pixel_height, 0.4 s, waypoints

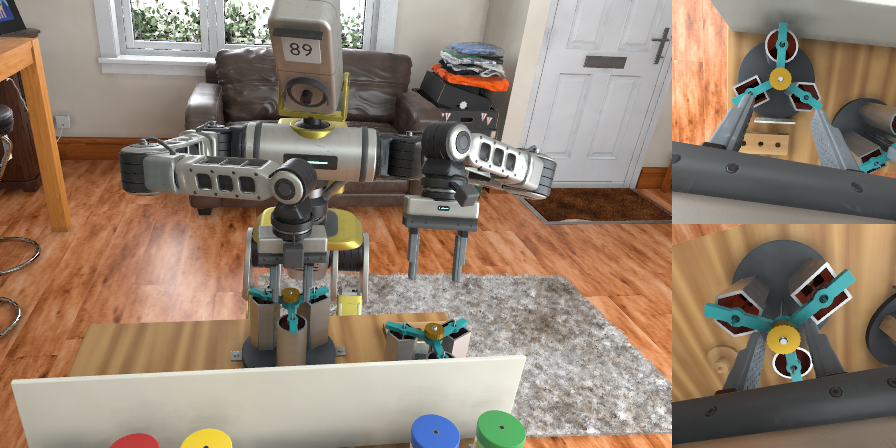R -46 537 781, 0 100 0, 99 0 14, 42. L 186 457 741, -1 94 -34, -100 -1 1, 60. Base. Camera 675, 3 45 89, 100 -6 0

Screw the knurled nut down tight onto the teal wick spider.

R290292137500500500458 L434272217
